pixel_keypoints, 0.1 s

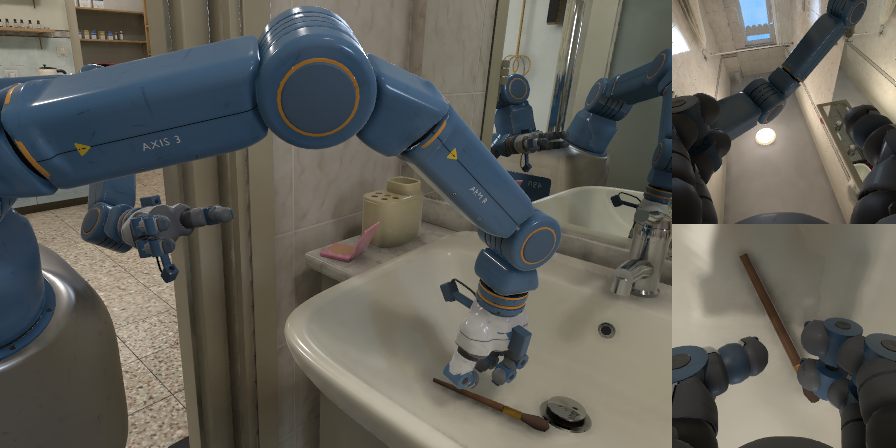R 199 205 656, -7 90 44, 84 -19 51, 19, tips 0 -22 107, 15 20 109, -15 20 109. L -200 1 665, 80 -3 -60, 58 -26 78, 81, tips 0 52 116, 15 -51 117, -15 -51 117. Camera 1196, 2 -94 -33

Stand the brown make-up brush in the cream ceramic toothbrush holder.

R669611498635723504664720483t500499500i500501500m500501500 L309503500t500500500i500500500m500500500
